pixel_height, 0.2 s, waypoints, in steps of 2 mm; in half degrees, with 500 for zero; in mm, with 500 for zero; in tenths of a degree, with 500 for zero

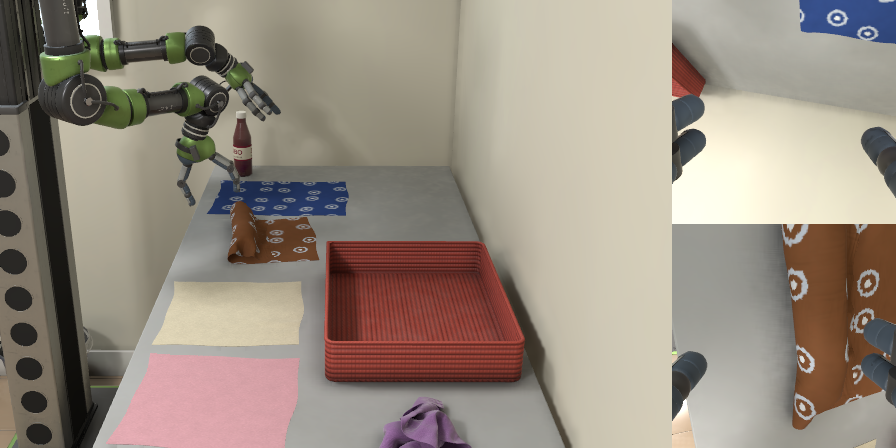R -290 671 1887, 30 95 6, 95 -31 11, 95, tips 0 -57 145, 12 55 147, -12 55 147. L -167 524 2089, 68 69 -26, 19 17 97, 96, tips 0 57 146, 12 -55 147, -12 -56 147. Base. Camera 1587, 0 37 93, 100 0 0

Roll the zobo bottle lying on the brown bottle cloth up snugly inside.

R207190458498496499505t500499500i500502500m500502500 L265102541518511497503t500502500i500498500m500498500 B500500500
